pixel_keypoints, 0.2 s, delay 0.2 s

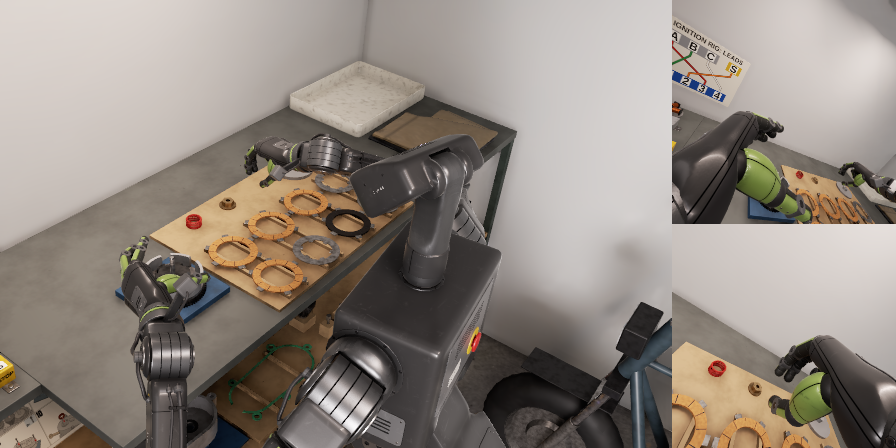R -174 -108 1724, -39 53 75, -61 -76 22, 25, tips 15 27 124, 24 67 125, 6 67 125, -10 40 66, -22 39 60. L -267 61 1260, 28 -32 90, 88 46 -11, 96, tips 15 12 123, 21 -106 124, 4 -106 125, -13 -107 122, -28 -104 102. Base. Camera 1107, 9 -81 -58

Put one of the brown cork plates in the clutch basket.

R439378500429440499415414500t500500500i500500500m500500500r500500500l501500499 L298599499366580500306529500 B525592463
